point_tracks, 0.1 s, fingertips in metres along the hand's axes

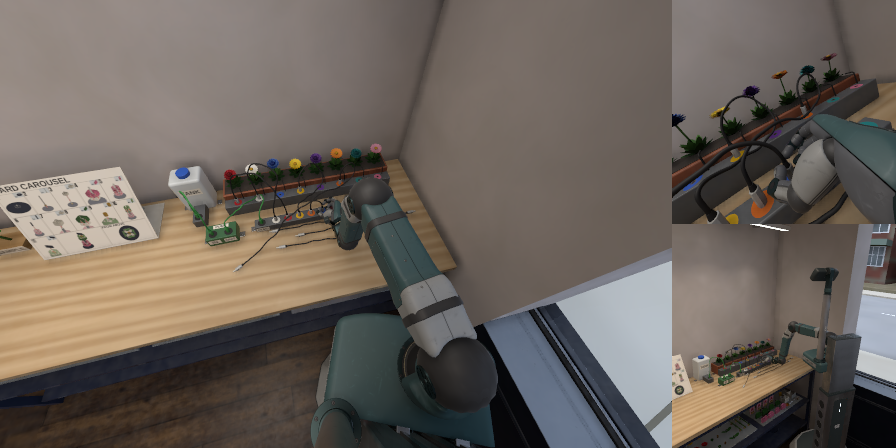R -67 -77 1041, -78 -19 59, 50 -75 43, 5, tips 18 32 106, 18 60 107, 6 44 71. Base. Head 10 57. Camera 893, 0 -54 -84
0: (341.8, 209.3, 0.970)
1: (317.6, 207.1, 1.036)
2: (320.7, 202.8, 1.046)
3 thumb: (0.018, 0.032, 0.106)
4 index: (0.018, 0.060, 0.107)
5 middle: (0.006, 0.044, 0.071)
base: (0.000, 0.000, 0.000)
head: (0.172, 0.998)

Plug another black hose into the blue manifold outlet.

0: (341.9, 209.3, 0.970)
1: (317.3, 207.5, 1.034)
2: (321.3, 202.0, 1.047)
3 thumb: (0.017, 0.028, 0.107)
4 index: (0.017, 0.067, 0.108)
5 middle: (0.006, 0.043, 0.074)
